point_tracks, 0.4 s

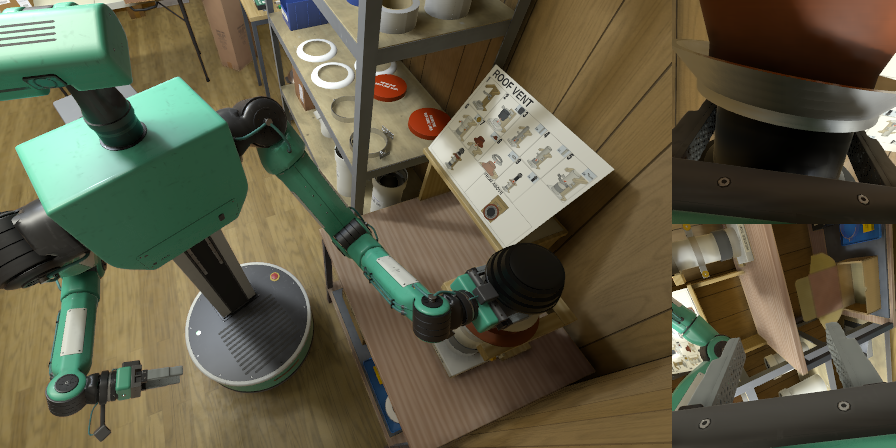R -389 368 831, 87 3 49, -42 57 71, 68. L 378 137 729, 92 -22 31, -36 -77 53, 99. Base. Camera 1813, -1 -55 -83
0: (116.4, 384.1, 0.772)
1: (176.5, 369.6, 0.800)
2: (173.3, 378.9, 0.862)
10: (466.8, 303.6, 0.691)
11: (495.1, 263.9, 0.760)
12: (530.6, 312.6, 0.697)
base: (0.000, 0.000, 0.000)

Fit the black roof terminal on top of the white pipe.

0: (116.3, 384.0, 0.772)
1: (176.4, 369.5, 0.800)
2: (173.3, 378.9, 0.862)
10: (466.8, 304.0, 0.691)
11: (493.6, 262.2, 0.763)
12: (532.4, 315.4, 0.694)
